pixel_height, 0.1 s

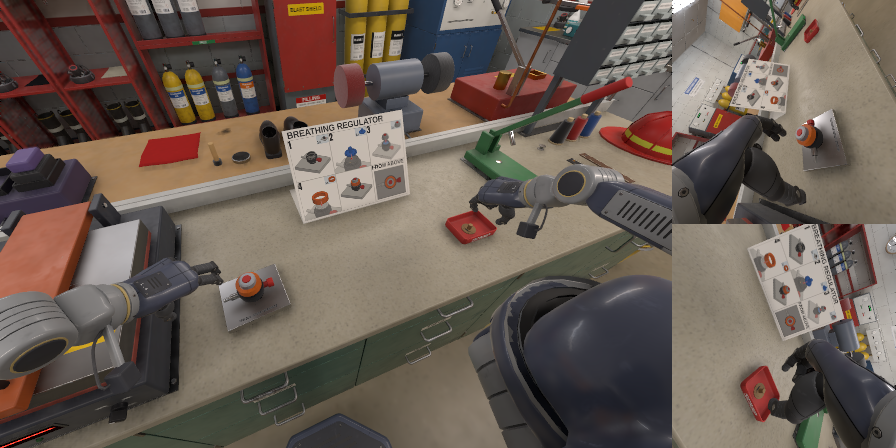R 386 471 470, 28 92 27, -69 0 72, 30, tips 15 16 124, 15 77 126, 7 44 74, -10 40 66, -22 39 60. L -278 471 243, -13 94 31, -68 15 -72, 85, tips 15 4 125, 24 -97 125, 6 -96 126, -10 -40 66, -21 -39 60. Base. Head -22 47. Camera 654, 0 73 68, 100 0 0

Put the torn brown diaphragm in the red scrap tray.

done
